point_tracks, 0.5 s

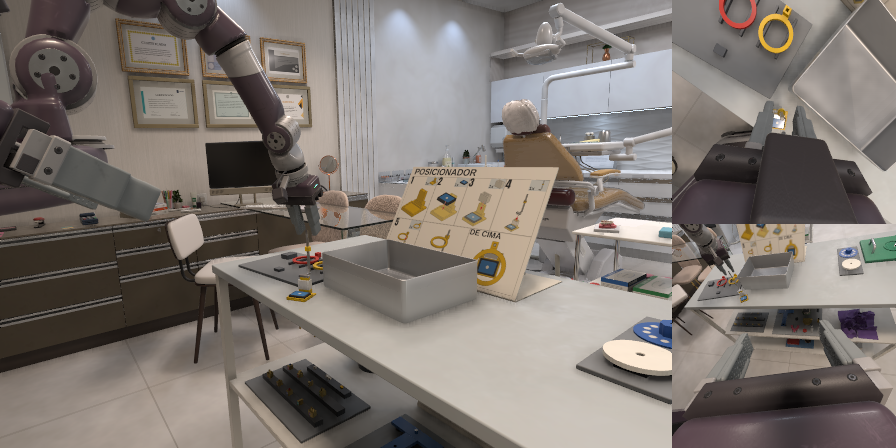R -196 -25 359, 56 35 75, 77 11 -63, 94. L -64 9 939, 20 84 50, 90 4 -44, 30. Base. Camera 320, -4 -98 -17
0: (-67.7, 120.4, 0.269)
1: (84.8, 190.0, 0.395)
2: (141.3, 199.2, 0.324)
10: (293.7, 179.7, 0.880)
11: (316.6, 227.3, 0.928)
12: (297.6, 226.3, 0.950)
base: (0.000, 0.000, 0.000)

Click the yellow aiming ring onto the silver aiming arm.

0: (-67.6, 120.5, 0.270)
1: (84.9, 190.1, 0.395)
2: (141.3, 199.0, 0.324)
10: (310.3, 180.4, 0.976)
11: (332.0, 224.5, 1.015)
12: (315.6, 223.0, 1.045)
